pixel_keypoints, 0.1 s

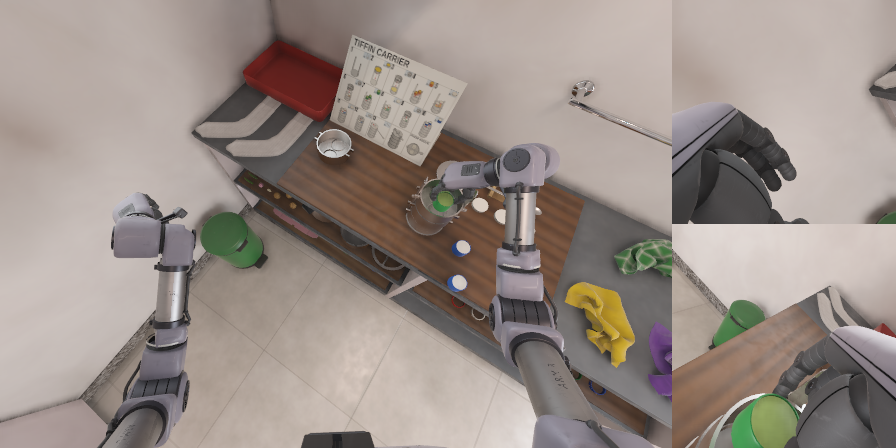R 307 -73 718, 0 36 93, -95 -29 11, 28, tips 15 16 124, 23 73 126, 5 44 64, -12 42 57, -28 40 52. L -471 -25 676, -18 18 97, 68 74 -1, 32, tips 15 -23 124, 23 -71 125, 5 -71 125, -13 -71 121, -33 -71 109. Base. Camera 856, 0 -36 -93

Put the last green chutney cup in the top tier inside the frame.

R626429514613464513601459511t501508499i499492499m500500500r500499501l500499501 L296467500328493500317475500t500500500i500500500m500501500r500500500l500499500 B500500500
